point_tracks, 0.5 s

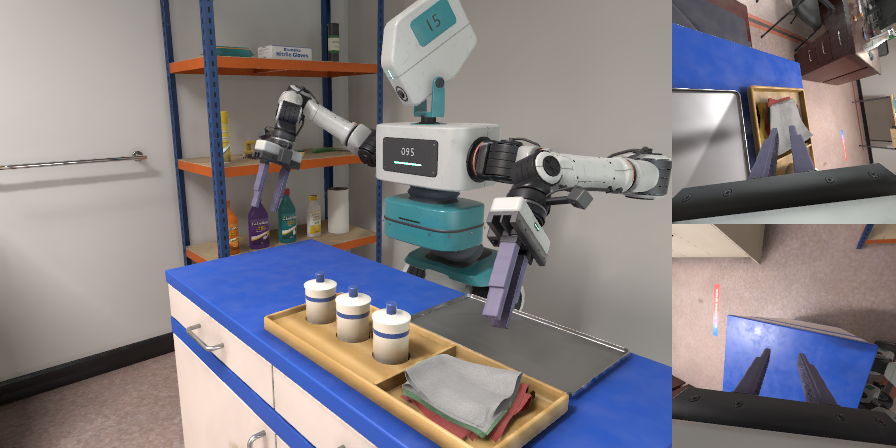R -194 -52 1340, -26 97 2, 73 18 65, 50. L 233 132 708, -38 84 -39, -58 -55 -60, 20. Base. Camera 404, -1 -97 -24
0: (275.3, 161.7, 1.338)
1: (253.4, 201.4, 1.317)
2: (274.5, 206.7, 1.363)
10: (515.5, 243.1, 0.755)
11: (490.7, 307.8, 0.696)
12: (501.4, 319.8, 0.720)
base: (0.000, 0.000, 0.000)

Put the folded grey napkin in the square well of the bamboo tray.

0: (275.2, 161.8, 1.338)
1: (253.3, 201.4, 1.317)
2: (274.5, 206.8, 1.363)
10: (522.3, 227.0, 0.769)
11: (497.8, 288.3, 0.709)
12: (509.0, 301.9, 0.735)
